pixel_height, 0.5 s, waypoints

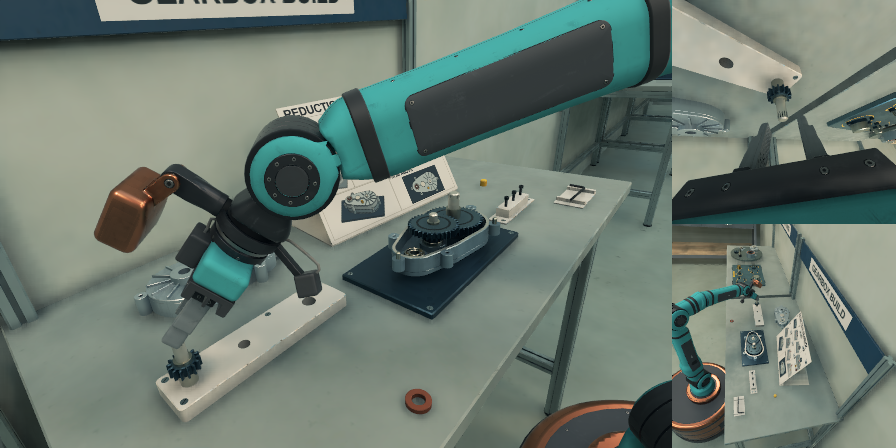R -197 272 354, -66 75 -4, 6 0 -100, 38. Camera 382, -4 42 91, 100 8 0

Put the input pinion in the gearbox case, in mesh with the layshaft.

R177345075
